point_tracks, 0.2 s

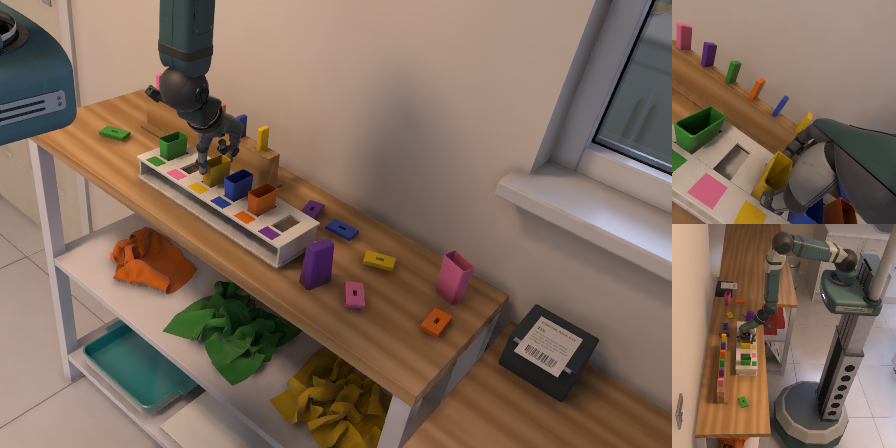R -228 -120 1217, -24 72 65, 64 -38 66, 33, tips 14 13 124, 15 77 125, 7 44 65. Camera 737, 15 -80 -58
0: (224.5, 108.6, 1.139)
1: (206.0, 165.3, 1.199)
2: (227.0, 156.6, 1.234)
3: (0.014, 0.013, 0.124)
4: (0.015, 0.077, 0.125)
5: (0.007, 0.044, 0.065)

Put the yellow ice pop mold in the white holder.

0: (224.0, 110.5, 1.141)
1: (208.7, 165.8, 1.206)
2: (223.7, 159.5, 1.231)
3: (0.014, 0.019, 0.124)
4: (0.016, 0.072, 0.124)
